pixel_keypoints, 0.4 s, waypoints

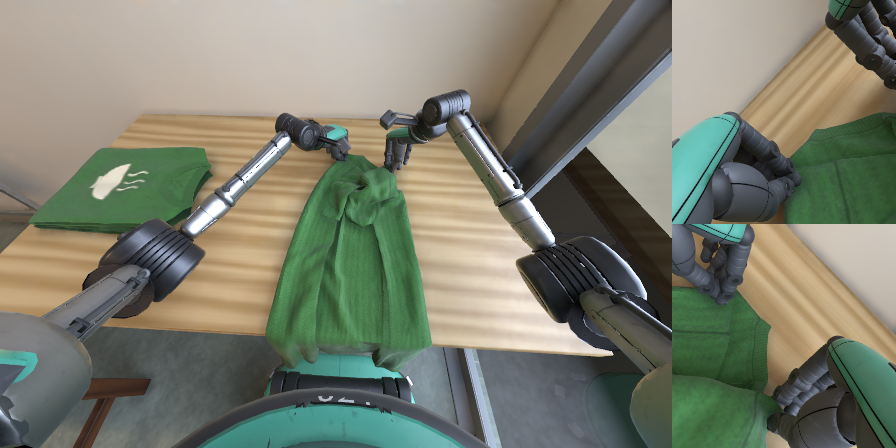R 150 -157 620, -7 67 74, -23 -73 64, 0, tips 14 38 124, 21 51 126, 3 50 126, -13 47 122, -28 49 109. L 15 -193 658, 18 41 89, -49 83 -28, 0, tips 14 -50 121, 22 -53 126, 3 -47 125, -12 -47 122, -28 -49 109. Base. Head 3 46. Camera 1248, -1 -57 -82

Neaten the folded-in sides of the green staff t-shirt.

R568342486556409495554403493t507543475i497474486m502488493r500500500l500500500 L493351514499404512503396513t506469480i497524488m502512493r500500500l500500500 B500500500
